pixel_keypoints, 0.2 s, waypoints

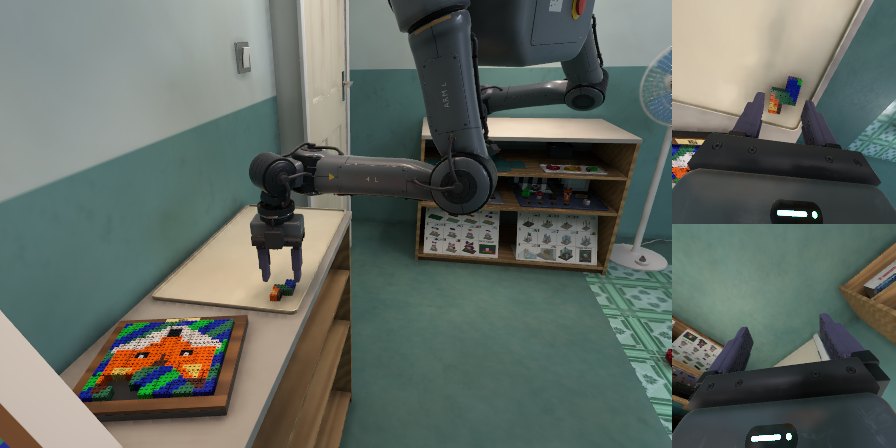R 431 -134 1391, 3 91 41, -72 30 -62, 94. L -109 100 845, 2 91 41, 100 1 -9, 52. Base. Camera 481, -2 -91 -40

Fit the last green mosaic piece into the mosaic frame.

R632385500 L441492500463574500428573500 B500500500
